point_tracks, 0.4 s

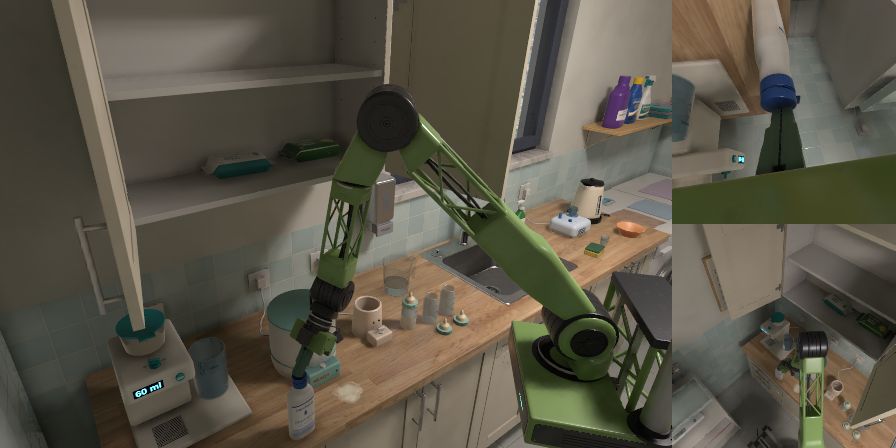R -103 393 1122, -39 92 -5, 74 29 -60, 0. Camera 1045, 0 -90 -43
0: (313.1, 333.2, 1.128)
1: (291.9, 374.9, 1.128)
2: (297.2, 378.8, 1.116)

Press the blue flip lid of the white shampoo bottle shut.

0: (313.5, 335.3, 1.130)
1: (292.3, 376.9, 1.130)
2: (297.7, 380.9, 1.118)
